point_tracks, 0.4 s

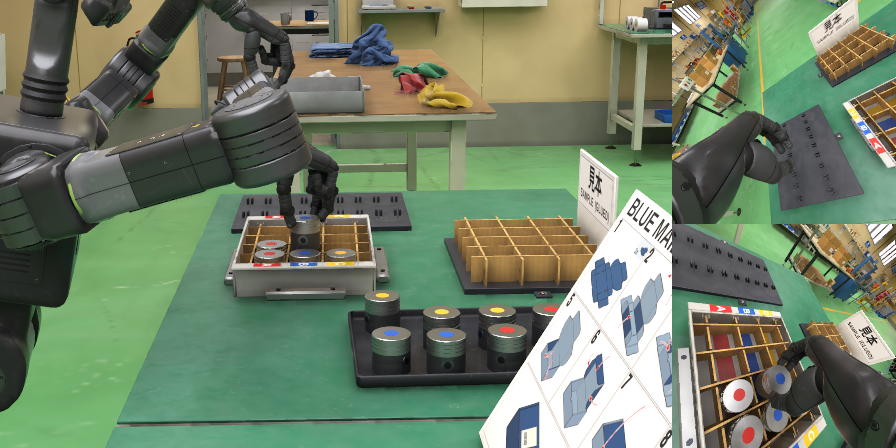R -48 -14 1608, 3 96 27, 71 -21 67, 41, tips 15 18 124, 24 74 126, 6 73 125, -10 43 56, -22 42 51. L -122 -257 1870, 1 97 25, -99 6 -16, 13, tips 15 -32 124, 23 -61 125, 6 -61 125, -10 -40 65, -21 -39 60. Base. Camera 486, -2 -97 -26
0: (301.2, 138.8, 1.576)
1: (290.1, 218.3, 1.587)
2: (318.3, 210.3, 1.629)
3: (0.015, 0.018, 0.124)
4: (0.024, 0.074, 0.126)
5: (0.006, 0.073, 0.125)
6: (-0.010, 0.043, 0.056)
7: (-0.022, 0.042, 0.051)
10: (265.7, 14.5, 1.840)
11: (258.6, 81.9, 1.868)
12: (276.9, 81.3, 1.873)
13: (0.015, -0.032, 0.124)
14: (0.023, -0.061, 0.125)
15: (0.006, -0.061, 0.125)
16: (-0.010, -0.040, 0.065)
17: (-0.021, -0.039, 0.060)
base: (0.000, 0.000, 0.000)

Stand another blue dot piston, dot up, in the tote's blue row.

0: (300.7, 154.5, 1.582)
1: (293.3, 232.5, 1.599)
2: (314.4, 226.2, 1.630)
3: (0.016, 0.029, 0.123)
4: (0.023, 0.068, 0.125)
5: (0.006, 0.069, 0.124)
7: (-0.021, 0.041, 0.051)
10: (265.6, 14.4, 1.840)
11: (258.5, 81.9, 1.868)
12: (276.8, 81.2, 1.873)
13: (0.015, -0.033, 0.124)
16: (-0.010, -0.040, 0.066)
17: (-0.021, -0.039, 0.059)
